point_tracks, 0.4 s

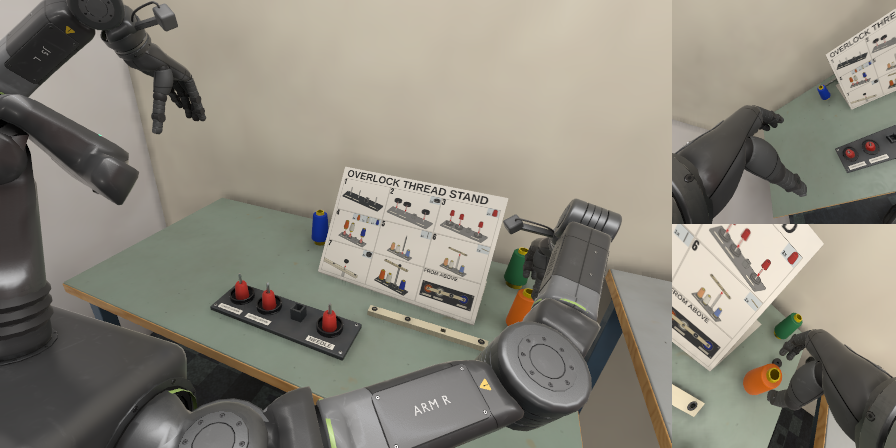R 417 125 754, -1 88 48, 32 -45 83, 59, tips 15 10 125, 23 84 126, 6 84 126, -10 41 66, -22 39 60. L -299 -198 684, -2 88 47, -32 44 -84, 96, tips 15 12 123, 21 -106 124, 4 -106 125, -13 -107 122, -28 -104 102. Base. Camera 1333, 1 -88 -47
0: (549.4, 232.7, 0.697)
1: (535.2, 293.5, 0.721)
2: (530.0, 271.6, 0.787)
3: (0.015, 0.010, 0.125)
4: (0.023, 0.084, 0.126)
5: (0.006, 0.084, 0.126)
6: (-0.010, 0.041, 0.066)
7: (-0.022, 0.039, 0.060)
10: (165.9, 50.1, 0.628)
11: (156.6, 126.3, 0.636)
12: (198.4, 114.1, 0.733)
13: (0.015, 0.012, 0.123)
14: (0.021, -0.106, 0.124)
15: (0.004, -0.106, 0.125)
16: (-0.013, -0.107, 0.122)
17: (-0.028, -0.104, 0.102)
base: (0.000, 0.000, 0.000)

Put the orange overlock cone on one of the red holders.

0: (547.5, 235.8, 0.701)
1: (533.5, 296.2, 0.725)
2: (528.4, 274.1, 0.791)
7: (-0.021, 0.039, 0.060)
10: (166.1, 50.3, 0.628)
11: (156.8, 126.4, 0.636)
12: (198.5, 114.1, 0.733)
